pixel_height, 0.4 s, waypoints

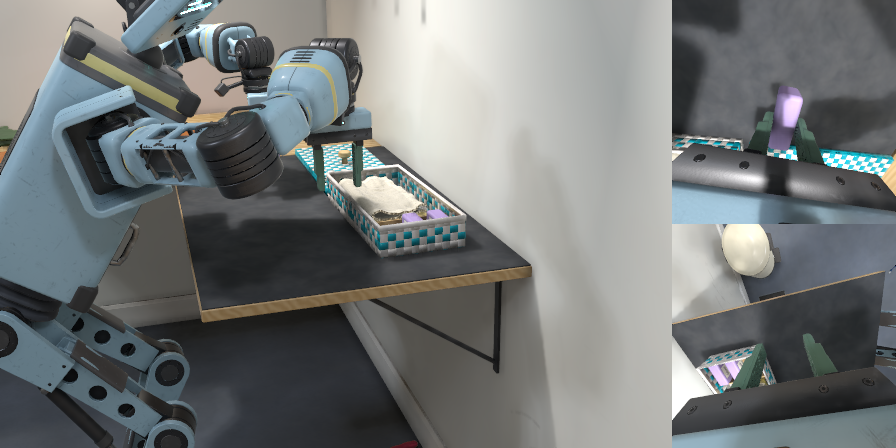R -11 407 1371, 1 100 0, -97 1 -23, 53. L -195 462 1906, 0 100 0, -13 0 99, 30. Base. Camera 590, -1 33 94, 100 4 0

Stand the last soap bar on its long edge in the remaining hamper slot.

R338181183501501500500 L260141129500500500495 B490485396
